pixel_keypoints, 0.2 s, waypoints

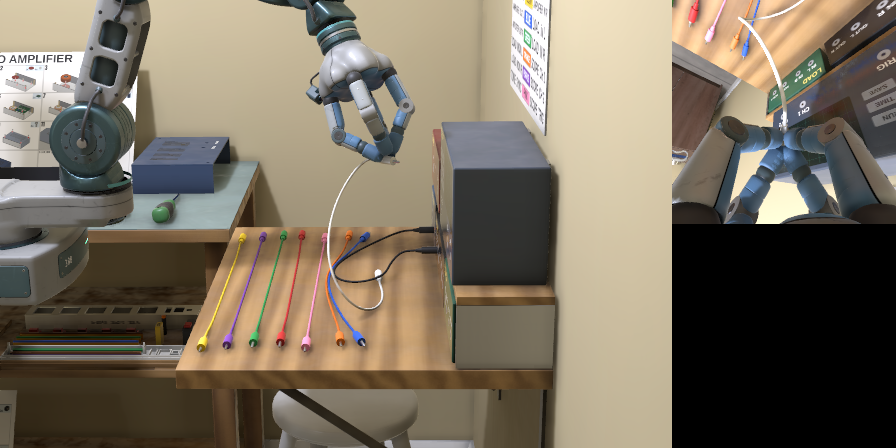R 70 -107 1568, 38 91 -19, 91 -40 -12, 3, tips 0 -14 154, 13 0 155, 0 8 153, -9 0 152. Base. Camera 604, -2 -96 -29

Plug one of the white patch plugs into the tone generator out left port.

R516277554547386561558378564t500510495i483500489m500487492r513500492 B500500500
